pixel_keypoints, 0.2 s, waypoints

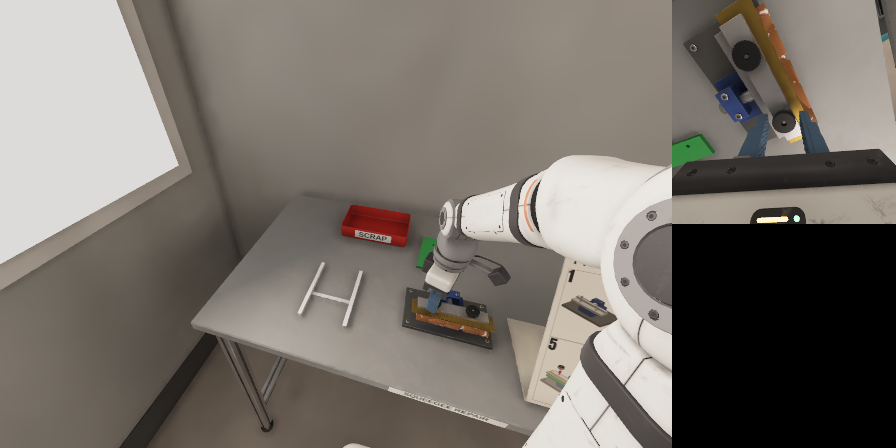R 226 172 605, 0 80 60, -62 47 -63, 36. Camera 590, 0 -80 -60

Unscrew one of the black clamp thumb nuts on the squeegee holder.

R612555500604606486592618515
